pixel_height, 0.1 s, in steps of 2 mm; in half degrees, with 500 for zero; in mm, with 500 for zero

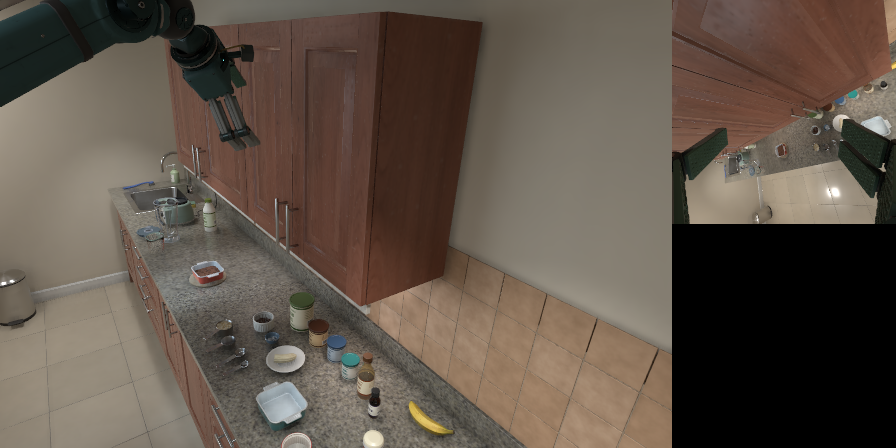R -212 142 991, 24 65 73, 19 70 -69, 164. Camera 2017, 1 39 92, 100 -3 0

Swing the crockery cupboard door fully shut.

done
